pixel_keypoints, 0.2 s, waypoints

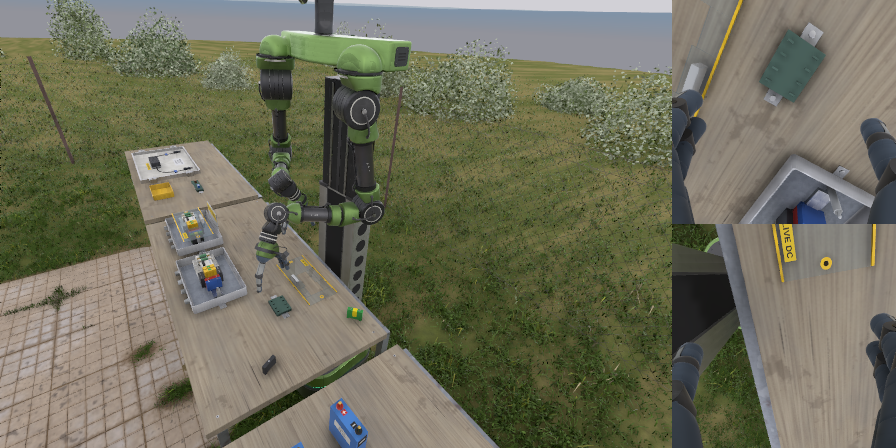R -168 11 1431, -2 89 46, -86 22 -46, 126, tips 0 -75 146, 12 74 147, -12 74 147. L -228 188 1156, 5 86 51, -51 46 -73, 124, tips 0 71 146, 12 -70 147, -12 -70 147. Base. Camera 1800, 4 -84 -54

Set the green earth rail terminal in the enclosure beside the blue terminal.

R461465500t500500500i500500500m500500500 L451546487450606487462567492t500500500i500500500m500500500 B500500500
